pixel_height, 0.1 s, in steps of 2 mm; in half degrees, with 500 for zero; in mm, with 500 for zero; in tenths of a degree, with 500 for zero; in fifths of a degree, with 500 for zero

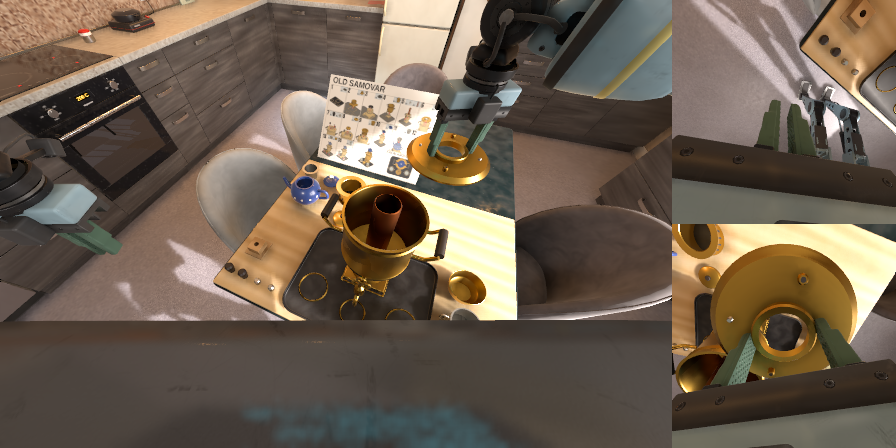R 237 283 395, 0 100 1, 99 0 10, 71. L -383 324 186, 0 100 0, 100 0 1, 10. Base. Head 0 54. Camera 1376, 0 81 58, 100 0 0

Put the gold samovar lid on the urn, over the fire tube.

R446144560499499500490 L104245526 B500500500
